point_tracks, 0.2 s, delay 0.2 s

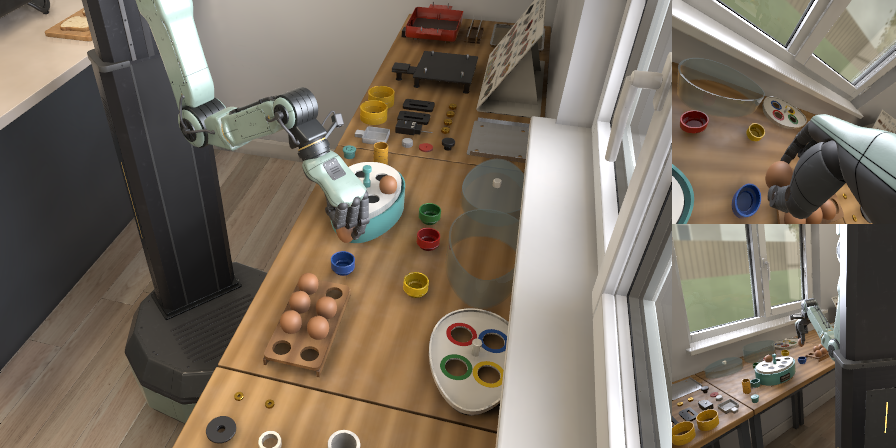R 22 4 1289, 2 78 62, 65 46 -60, 22, tips 20 27 148, 20 83 150, 8 54 76, -13 51 68. Base. Camera 957, -1 -78 -63
0: (344.8, 176.9, 1.214)
1: (338.8, 220.4, 1.302)
2: (352.3, 229.8, 1.276)
3: (0.020, 0.027, 0.148)
4: (0.020, 0.083, 0.150)
5: (0.008, 0.054, 0.076)
6: (-0.013, 0.051, 0.068)
base: (0.000, 0.000, 0.000)

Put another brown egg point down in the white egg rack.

0: (361.2, 131.6, 1.263)
1: (355.8, 178.1, 1.345)
2: (365.8, 182.4, 1.332)
3: (0.020, 0.036, 0.147)
4: (0.022, 0.073, 0.147)
5: (0.008, 0.054, 0.077)
